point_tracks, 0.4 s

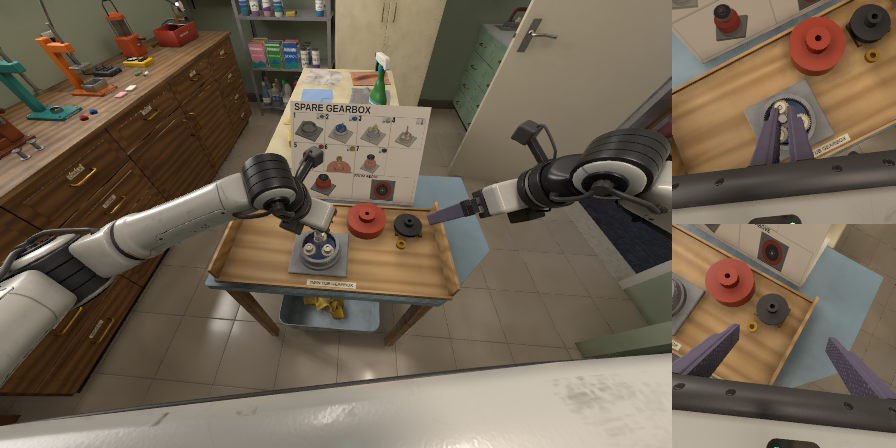R 281 -27 508, -15 16 98, 96 -23 18, 128. L -44 4 548, 17 23 96, 92 32 -24, 11. Base. Head -5 52. Camera 573, 0 -61 -79
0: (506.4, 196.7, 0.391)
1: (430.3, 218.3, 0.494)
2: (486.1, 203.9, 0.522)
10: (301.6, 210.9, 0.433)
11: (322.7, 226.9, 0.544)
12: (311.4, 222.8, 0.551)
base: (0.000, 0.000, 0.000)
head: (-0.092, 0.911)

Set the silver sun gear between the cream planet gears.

0: (506.2, 196.7, 0.391)
1: (430.2, 218.3, 0.495)
2: (486.0, 203.9, 0.522)
10: (301.9, 213.3, 0.435)
11: (320.8, 228.0, 0.548)
12: (313.5, 225.3, 0.553)
